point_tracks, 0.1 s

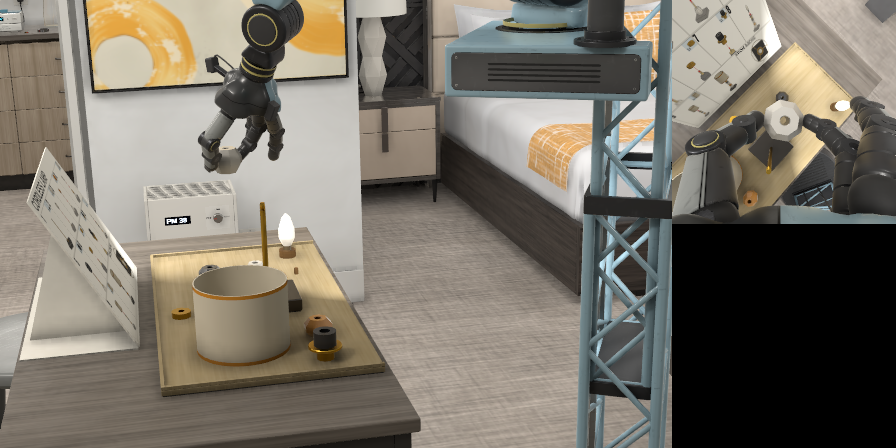R -193 -124 1914, -32 75 58, 62 -29 73, 50, tips 0 -38 176, 30 94 176, 0 35 178, -30 94 176. Camera 683, -3 -96 -28
0: (245.7, 99.1, 1.845)
1: (213.5, 158.6, 1.889)
2: (240.5, 148.9, 1.940)
3: (0.000, -0.038, 0.176)
4: (0.030, 0.094, 0.176)
5: (0.000, 0.035, 0.178)
6: (-0.030, 0.094, 0.176)

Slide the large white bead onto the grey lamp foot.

0: (257.0, 107.5, 1.816)
1: (228.5, 165.8, 1.871)
2: (251.8, 158.3, 1.907)
3: (0.000, -0.031, 0.174)
5: (0.000, 0.022, 0.175)
